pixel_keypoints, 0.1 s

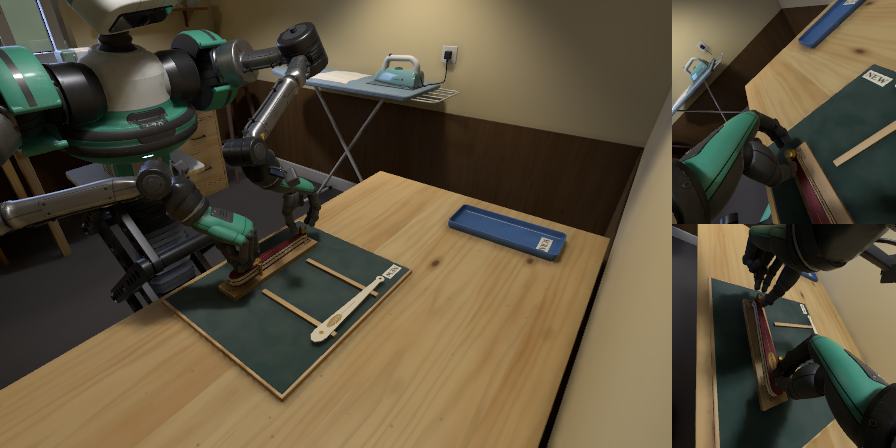R -185 76 727, 1 85 52, 98 -11 16, 0, tips 15 41 124, 24 50 125, 6 50 125, -10 41 60, -21 40 55. L -75 0 836, 3 85 53, -68 40 -61, 29, tips 15 -25 124, 23 -69 126, 6 -69 126, -10 -40 66, -22 -39 60. Base. Camera 508, -1 -85 -52

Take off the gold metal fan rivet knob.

R394476501t501502499i499498500m500499499r500500500l500500500 L461423502456500513474495491t500500500i500500500m500500500r500500499l500500500 B500500500
